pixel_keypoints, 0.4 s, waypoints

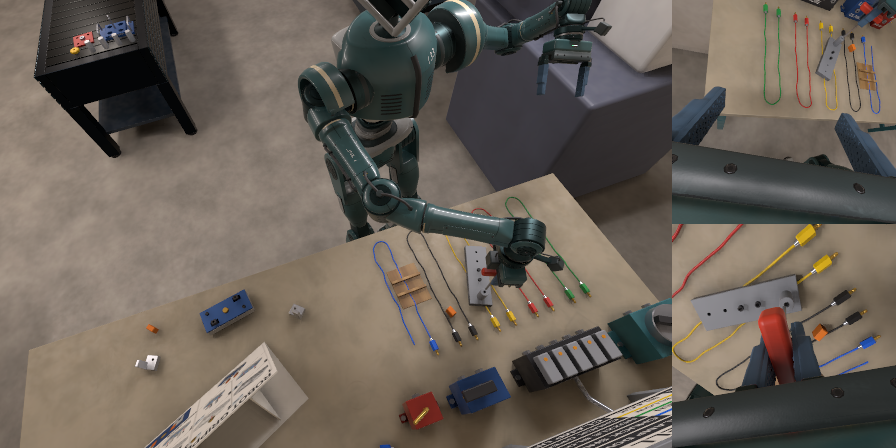R 396 131 896, 8 50 86, -9 86 -50, 16. L 599 -354 965, -1 97 23, -98 3 -20, 110. Base. Camera 1025, -7 -49 -87

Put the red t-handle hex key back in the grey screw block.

R673551506657575501658586510 L729229501 B500500500
